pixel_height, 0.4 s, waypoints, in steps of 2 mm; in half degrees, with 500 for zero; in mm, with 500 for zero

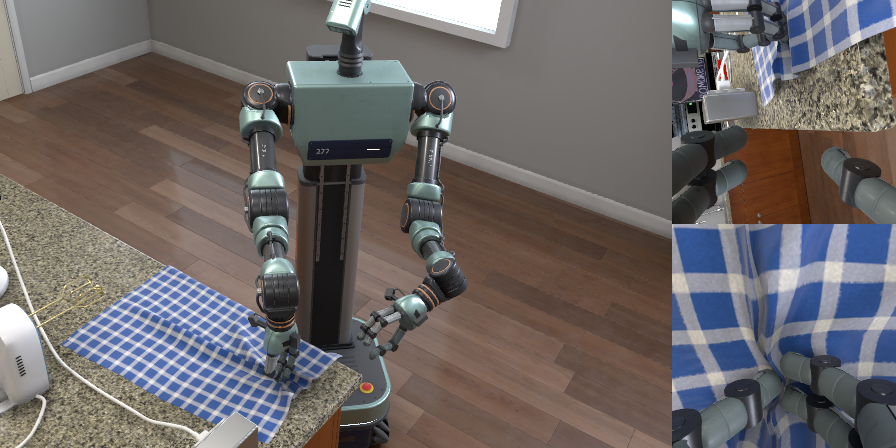R -59 1128 1065, 1 100 1, 52 -1 86, 0, tips 0 -10 145, 12 6 146, -12 3 147. L 135 1061 1093, -74 41 -54, 37 91 19, 45, tips 0 32 145, 12 -31 147, -12 -30 147. Camera 2061, 3 56 83, 100 -6 0

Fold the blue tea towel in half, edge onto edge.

R280368472t500511495i500491496m500491496 L366343501525495513505t500502500i500497500m500497500
